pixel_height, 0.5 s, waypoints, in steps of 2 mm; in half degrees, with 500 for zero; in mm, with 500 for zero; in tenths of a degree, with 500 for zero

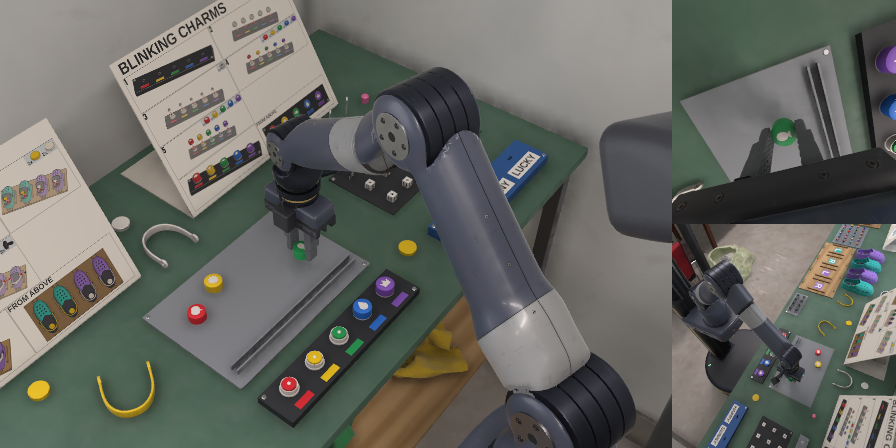R -56 1022 950, 1 100 1, 76 0 -65, 29. Base. Camera 1874, 0 71 70, 100 0 0

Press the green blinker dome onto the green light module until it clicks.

R320281430500593500491 B500500500
